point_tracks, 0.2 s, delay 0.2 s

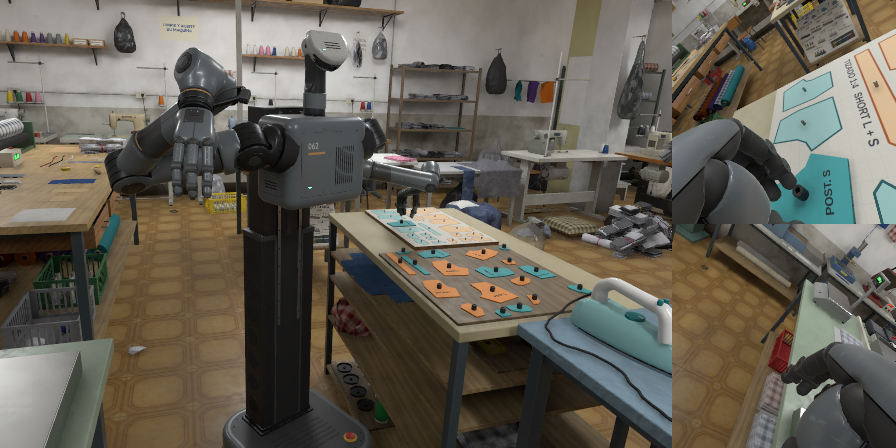R -239 -73 885, -4 96 28, 13 28 -95, 96, tips 17 -13 122, 29 106 123, 6 107 125, -18 107 121. L 298 -45 2041, -6 95 30, 67 26 -70, 28, tips 17 -24 123, 26 -69 125, 6 -69 124, -13 -40 66. Base. Camera 583, 4 -96 -28
0: (200.5, 114.7, 0.852)
1: (207.1, 176.4, 0.940)
2: (198.8, 189.4, 0.830)
3: (0.017, -0.013, 0.122)
4: (0.029, 0.106, 0.123)
5: (0.006, 0.107, 0.125)
6: (-0.018, 0.107, 0.121)
10: (409.4, 184.1, 2.006)
11: (410.9, 213.6, 2.025)
12: (402.1, 210.8, 2.058)
13: (0.017, -0.024, 0.123)
14: (0.026, -0.069, 0.125)
15: (0.006, -0.069, 0.124)
16: (-0.013, -0.040, 0.066)
base: (0.000, 0.000, 0.000)

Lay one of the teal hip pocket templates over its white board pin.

0: (200.7, 114.8, 0.851)
1: (207.3, 176.4, 0.940)
2: (199.0, 189.5, 0.830)
10: (425.6, 185.8, 1.932)
11: (425.9, 216.5, 1.947)
12: (418.6, 213.3, 1.987)
13: (0.017, -0.025, 0.123)
